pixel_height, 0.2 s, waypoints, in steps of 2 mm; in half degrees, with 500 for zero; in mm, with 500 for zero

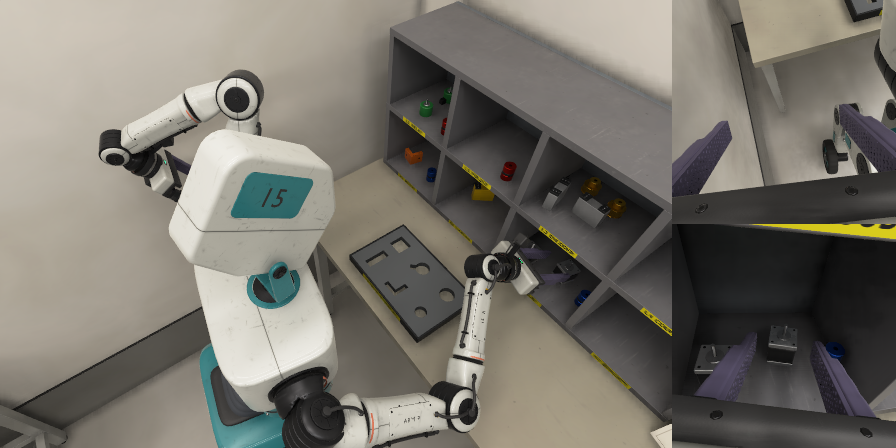R 509 924 577, 86 44 27, 31 0 -95, 64. L -378 787 742, 48 85 23, 43 0 -90, 128. Camera 1847, -4 78 62, 100 5 0

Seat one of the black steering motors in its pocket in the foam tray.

R558266454 L207193530500500500500
